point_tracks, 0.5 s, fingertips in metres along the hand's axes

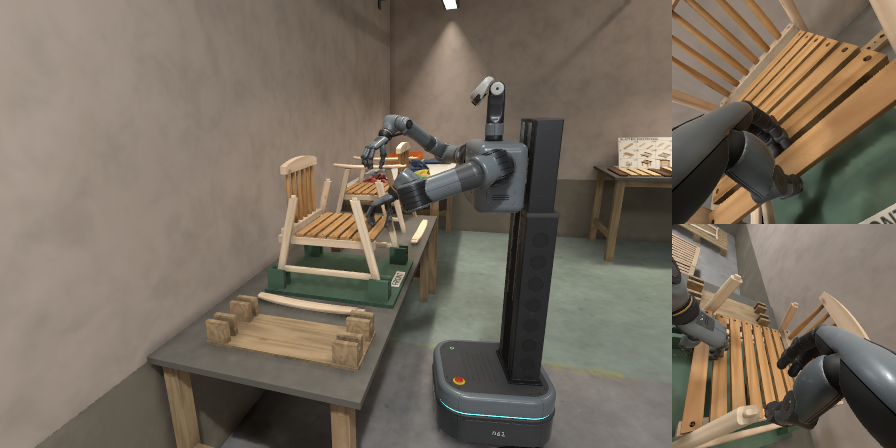R 178 -262 1787, -5 98 20, -81 8 -59, 45, tips 16 16 124, 26 78 125, 6 77 124, -15 78 121. L 184 -2 1669, -3 98 18, 94 9 -33, 35, tips 17 -19 124, 26 -70 125, 6 -72 124, -15 -71 120. Base. Camera 703, -4 -96 -27
0: (376.4, 137.4, 1.763)
1: (379.9, 164.7, 1.806)
2: (369.1, 164.6, 1.768)
3 thumb: (0.016, 0.016, 0.124)
4 index: (0.026, 0.078, 0.125)
5 middle: (0.006, 0.077, 0.124)
6 ring: (-0.015, 0.078, 0.121)
10: (380.1, 194.1, 1.647)
11: (385.2, 223.1, 1.660)
12: (372.3, 222.0, 1.678)
13 thumb: (0.017, -0.019, 0.124)
14 index: (0.026, -0.070, 0.125)
15 middle: (0.006, -0.072, 0.124)
16 ring: (-0.015, -0.071, 0.120)
base: (0.000, 0.000, 0.000)

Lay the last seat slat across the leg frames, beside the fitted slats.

0: (376.3, 137.5, 1.763)
1: (379.8, 164.8, 1.806)
2: (369.0, 164.7, 1.768)
3 thumb: (0.016, 0.015, 0.123)
4 index: (0.027, 0.077, 0.125)
6 ring: (-0.016, 0.078, 0.121)
10: (379.9, 194.1, 1.648)
11: (388.3, 223.4, 1.656)
12: (368.8, 221.6, 1.683)
13 thumb: (0.017, -0.010, 0.123)
14 index: (0.028, -0.093, 0.123)
15 middle: (0.006, -0.092, 0.124)
16 ring: (-0.016, -0.081, 0.121)
